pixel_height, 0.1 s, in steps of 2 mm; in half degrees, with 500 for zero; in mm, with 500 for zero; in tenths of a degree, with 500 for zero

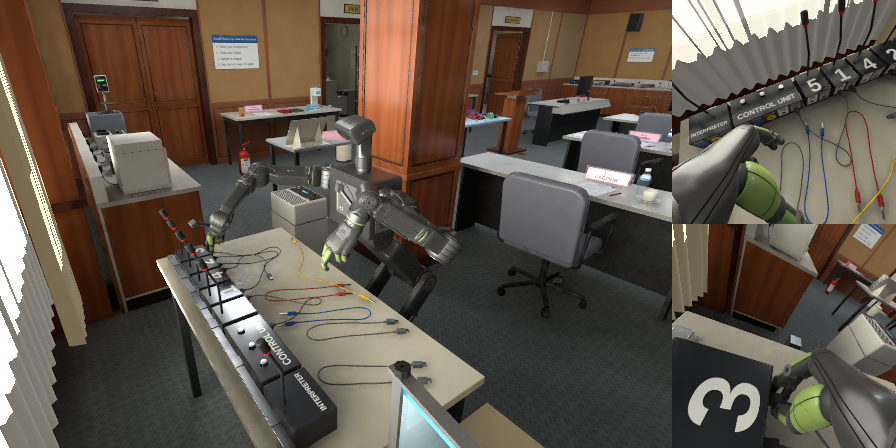R -551 798 1515, -18 98 -4, -34 -2 94, 7, tips 15 35 125, 31 56 126, 9 57 126, -10 43 56, -22 41 51. L 10 564 1046, 7 87 48, 76 -36 54, 96, tips 15 12 123, 23 -106 124, 6 -106 125, -10 -40 66, -21 -39 60. Base. Camera 1642, 0 40 91, 100 0 0

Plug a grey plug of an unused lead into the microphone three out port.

R211250422500500500493t504535483i489481492m496482490r500500500l501499501 L339254539500500500500t500500500i499500500m500500500r500500500l500500500
